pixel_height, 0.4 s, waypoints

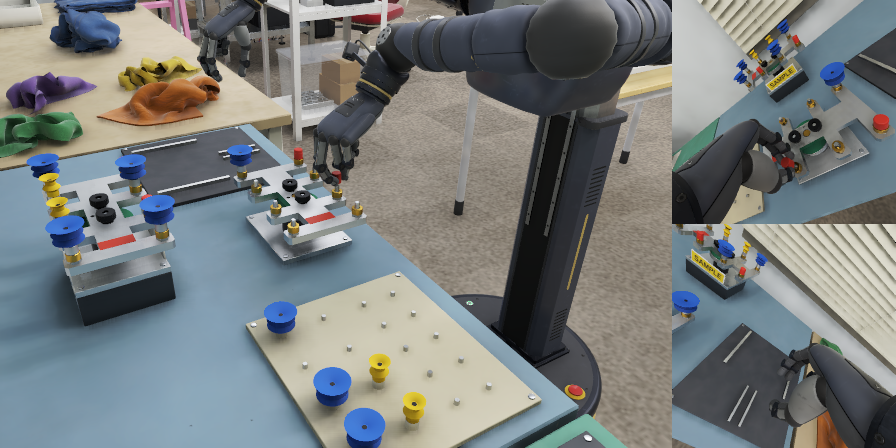R -213 365 1188, 1 100 0, -87 0 -49, 37, tips 15 21 124, 24 72 125, 6 73 125, -10 40 66, -21 39 59. L 5 437 875, 0 100 1, 82 0 57, 8, tips 14 -34 125, 24 -57 126, 6 -57 125, -10 -43 56, -22 -41 51. Base. Camera 547, 0 52 85, 100 -1 0

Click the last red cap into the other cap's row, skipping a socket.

R228071183500500500501t500500500i500500500m500500501r500500500l499500500 L336178101500500500492t501491497i499507498m500503499r500500501l501500500
